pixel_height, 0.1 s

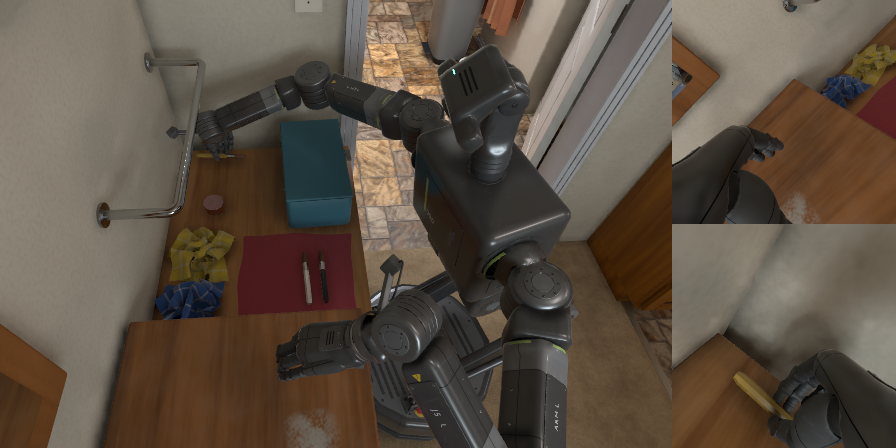R -339 986 1007, 0 100 0, -14 0 99, 11, tips 16 34 124, 21 61 125, 4 59 125, -12 56 122, -27 56 110. L 3 704 256, 0 100 0, 99 0 -11, 96, tips 15 12 123, 21 -106 124, 4 -106 125, -13 -107 122, -28 -104 102. Base. Camera 1021, 3 80 60, 100 -3 0

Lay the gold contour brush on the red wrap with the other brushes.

R217152047500499500489t500514496i499492497m500495498r500498500l500500500 B500500500
